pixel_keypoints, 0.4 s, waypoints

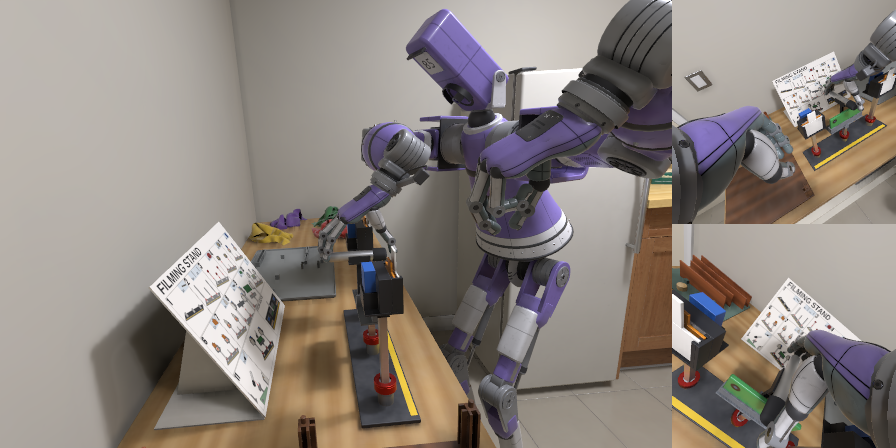R 47 61 733, 5 96 26, -99 9 -13, 96, tips 15 -22 118, 21 115 118, 4 117 119, -12 116 116. L 210 -5 456, 8 87 49, 100 -5 -8, 13, tips 15 -33 124, 24 -60 126, 6 -61 125, -10 -40 66. Base. Camera 1283, -6 -97 -25

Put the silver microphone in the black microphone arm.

R519420483t500500499i500500500m500500500r500500500 L682350500677492500655494500i500499500r500500500 B500500500
